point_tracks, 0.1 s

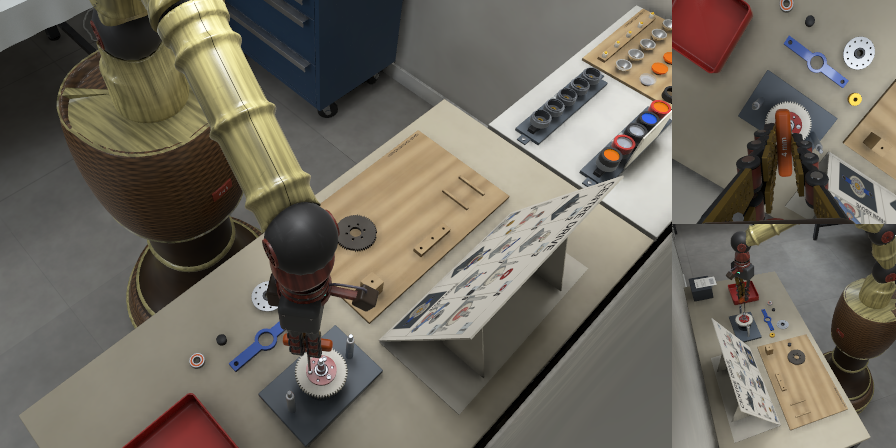R -42 173 885, -1 57 82, 15 -81 56, 15. Base. Camera 1039, 1 -56 -83
0: (304.5, 301.9, 0.787)
1: (304.9, 349.4, 0.876)
2: (309.0, 328.0, 0.895)
base: (0.000, 0.000, 0.000)

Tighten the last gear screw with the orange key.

0: (305.3, 302.0, 0.787)
1: (309.7, 344.8, 0.880)
2: (305.2, 333.1, 0.891)
